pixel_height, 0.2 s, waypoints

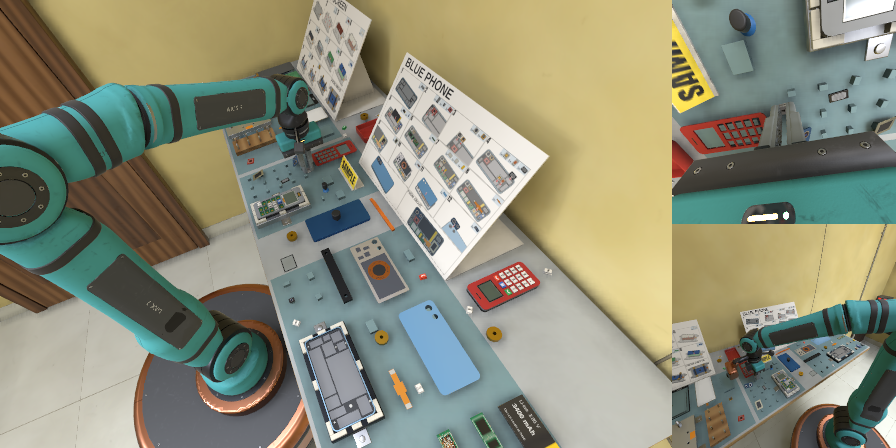R -178 630 721, 0 100 0, -92 0 -39, 8. Camera 646, -12 77 62, 99 15 0

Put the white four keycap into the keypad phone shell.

R307166016500500500499
